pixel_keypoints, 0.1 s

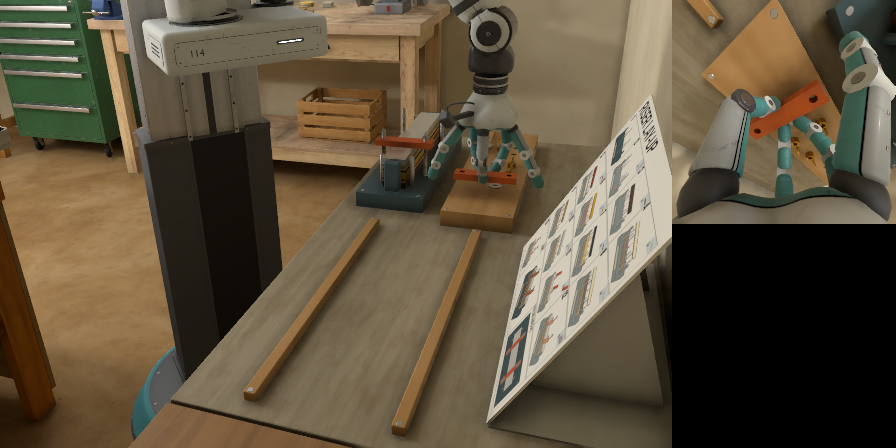R 271 -95 1192, 5 90 44, 35 -43 83, 24, tips 0 -21 146, 90 -29 145, 11 17 145, -11 16 146, -95 -31 143. Camera 491, -5 -90 -44

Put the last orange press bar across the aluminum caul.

R646293502641393507644386497t500510494i499500501m498493497r502490495l500500500
